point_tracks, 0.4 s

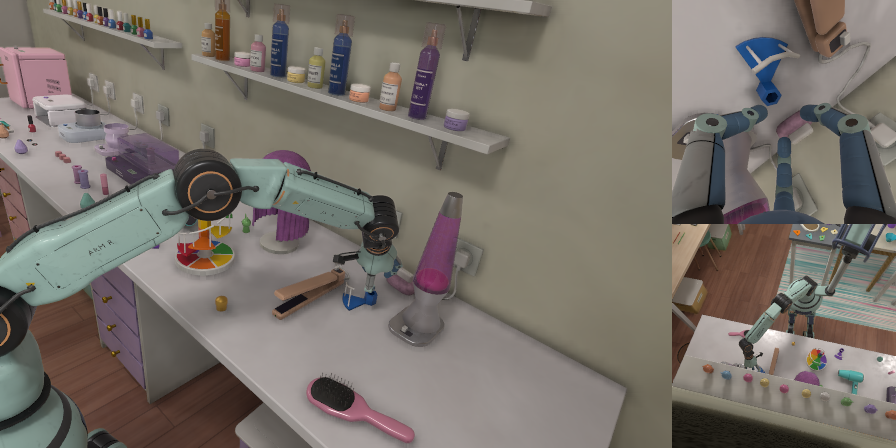R 99 131 1084, 4 56 83, 34 -79 52, 44, tips 0 -30 146, 26 15 146, -26 15 146. Base. Camera 693, 12 -88 -46
0: (376.0, 250.8, 0.985)
1: (370.6, 286.0, 1.068)
2: (378.0, 264.5, 1.101)
3: (0.000, -0.030, 0.146)
4: (0.026, 0.015, 0.146)
5: (-0.026, 0.015, 0.146)
base: (0.000, 0.000, 0.000)

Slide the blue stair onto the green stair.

0: (371.9, 268.4, 1.012)
1: (367.4, 299.7, 1.097)
2: (373.7, 281.4, 1.125)
3: (0.000, -0.028, 0.147)
4: (0.022, 0.013, 0.146)
5: (-0.022, 0.013, 0.146)
